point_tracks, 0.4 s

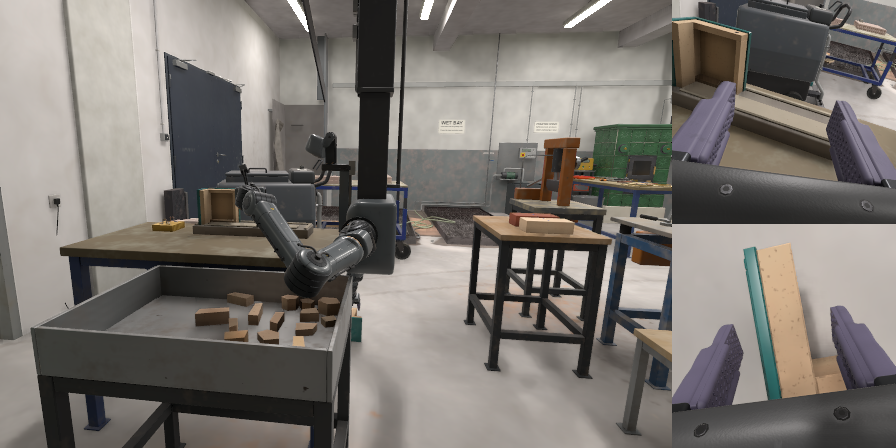R 104 521 2359, 10 73 68, 98 6 -21, 70. L -303 -117 1353, -17 -19 97, 99 -3 17, 72. Base. Camera 1141, 1 -98 -18
0: (350.2, 294.7, 2.278)
1: (344.5, 305.5, 2.368)
2: (358.7, 307.0, 2.349)
10: (248.9, 194.2, 1.237)
11: (263.8, 190.3, 1.361)
12: (237.4, 190.6, 1.345)
base: (0.000, 0.000, 0.000)

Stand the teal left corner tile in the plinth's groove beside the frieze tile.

0: (350.3, 295.4, 2.279)
1: (344.5, 306.1, 2.370)
2: (358.7, 307.4, 2.353)
10: (248.9, 194.2, 1.236)
11: (263.7, 190.3, 1.360)
12: (237.3, 190.6, 1.345)
